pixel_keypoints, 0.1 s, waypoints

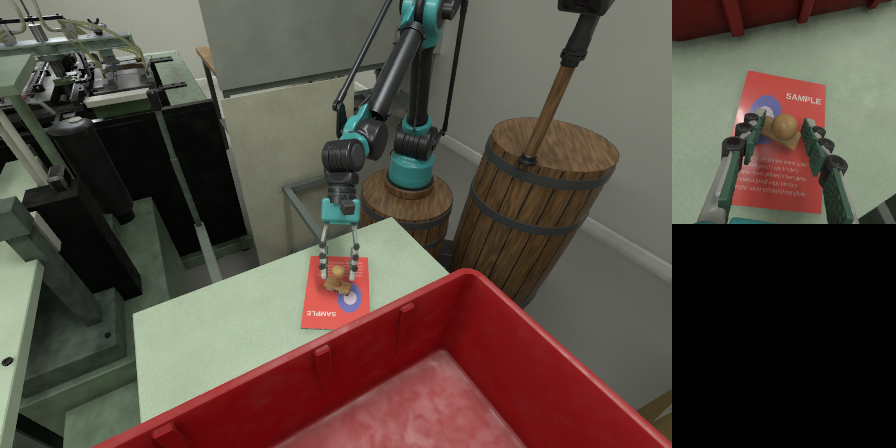R 5 105 735, -4 100 5, -100 -5 7, 48. Camera 636, -1 -75 -66

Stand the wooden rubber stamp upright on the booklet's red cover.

R504472498524553496478549499
